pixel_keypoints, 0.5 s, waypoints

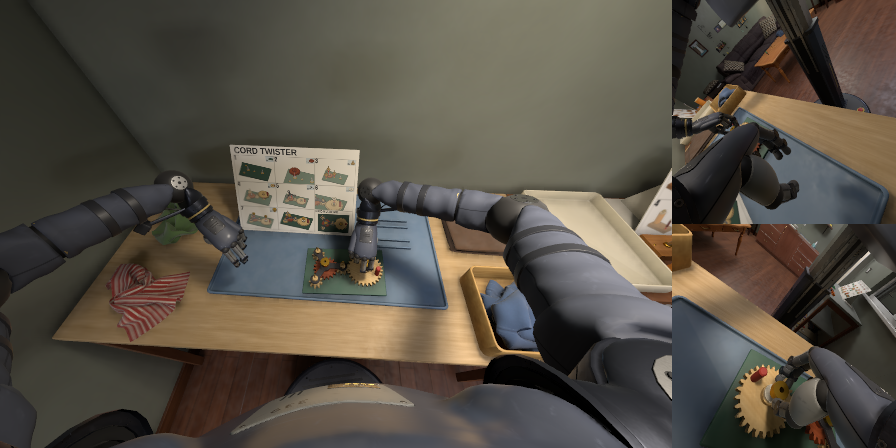R 92 116 685, 0 61 79, -16 78 -60, 19, tips 15 30 124, 24 64 125, 6 63 125, -10 40 61, -21 40 55. L -286 90 619, 0 61 79, -84 -43 33, 38, tips 15 -21 124, 24 -73 126, 6 -74 125, -10 -41 66, -21 -39 60. Camera 691, 0 -61 -79

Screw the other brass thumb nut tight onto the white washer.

R534523500532552486525556515t502516495i498490497m500494498r500501497l500502496 L378509500388539502404556498t500500500i500500499m500500500r500500499l499500500
